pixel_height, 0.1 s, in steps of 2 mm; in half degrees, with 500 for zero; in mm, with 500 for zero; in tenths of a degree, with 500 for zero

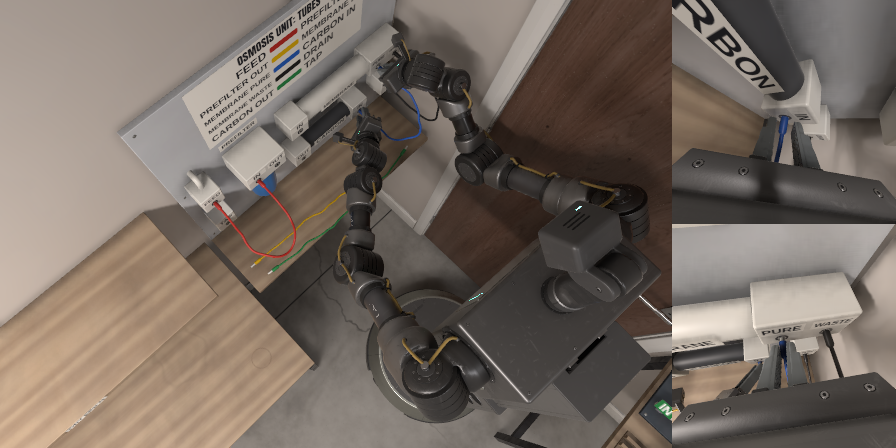R 139 1101 799, -38 73 57, 71 -17 68, 9. L 87 1265 756, -5 43 90, 42 -81 41, 22. Base. Camera 2321, 1 95 31, 100 -1 0

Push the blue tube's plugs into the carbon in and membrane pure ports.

R380067609502500502491 L362114529500500500500 B500500500
